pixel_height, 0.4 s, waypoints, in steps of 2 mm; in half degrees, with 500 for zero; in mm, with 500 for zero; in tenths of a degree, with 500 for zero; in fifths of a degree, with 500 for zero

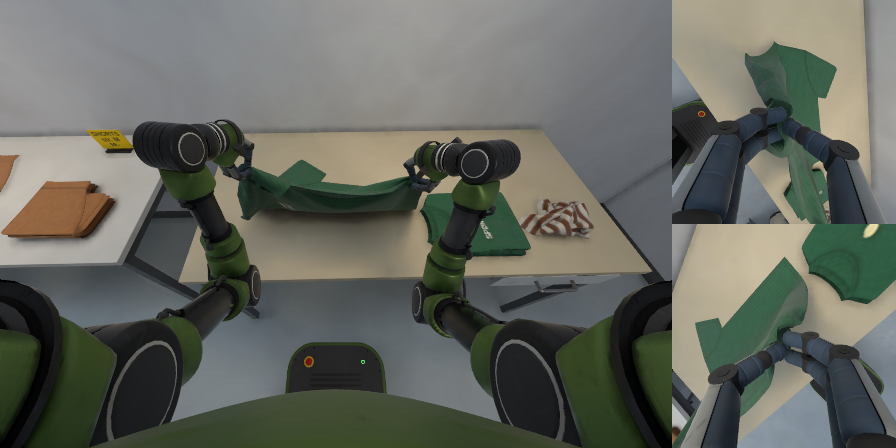R 220 481 449, 0 93 38, 71 27 -66, 0, tips 0 -5 141, 12 7 143, -12 7 144. L -230 430 447, 0 92 38, 41 -35 85, 0, tips 0 5 142, 12 -6 144, -12 -5 144. Base. Head 0 57. Camera 1606, 0 84 54, 100 0 0

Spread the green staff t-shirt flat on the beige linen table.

R420168587509499500500t500520488i500484492m500484492 L236153614509503501500t500480488i500518491m500517491 B500500500 E499500
